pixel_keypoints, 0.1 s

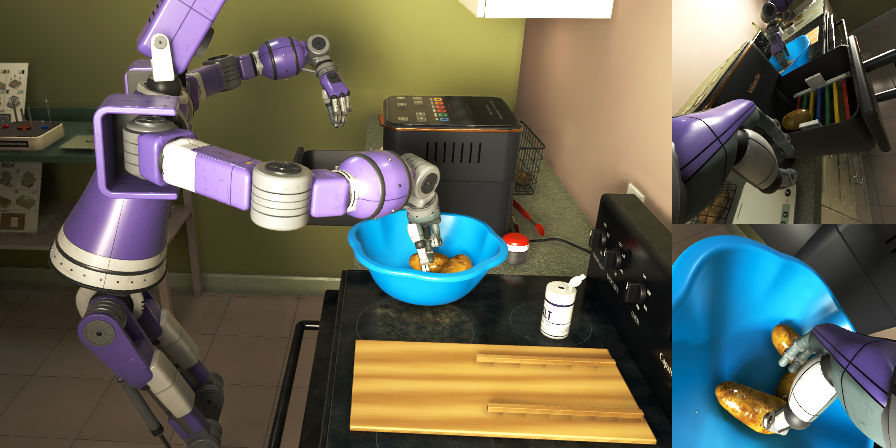R 186 78 1308, 19 96 19, 16 -22 96, 62, tips 15 8 124, 24 86 126, 6 86 125, -10 40 66. L 2 -295 1833, 12 92 36, -43 -28 86, 17, tips 15 -31 124, 24 -63 125, 7 -63 125, -10 -40 66. Base. Camera 693, 0 -91 -41

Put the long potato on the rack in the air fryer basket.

R579472503588564500589549501t500500500i500500500m500499500r500500500 L495284500t499500500m500499500r500499499 B500500500
